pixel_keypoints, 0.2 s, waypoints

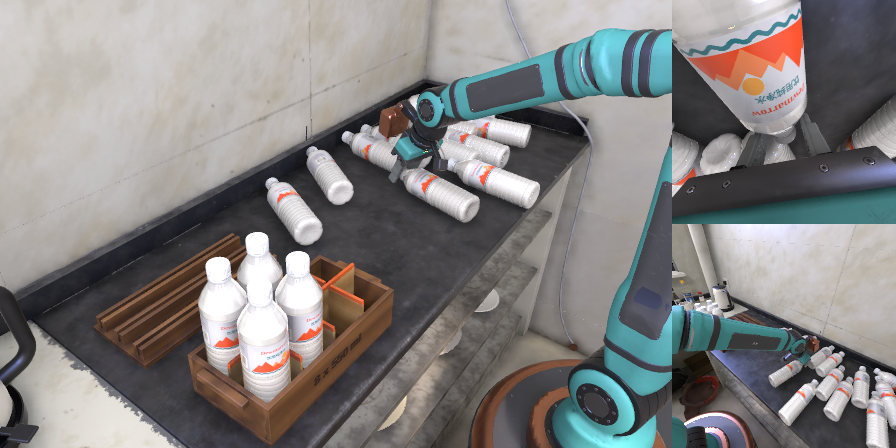R 159 -122 1352, -28 56 78, -78 34 -53, 43. Camera 676, 1 -83 -55

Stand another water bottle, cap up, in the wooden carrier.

R584373500571419497557428503
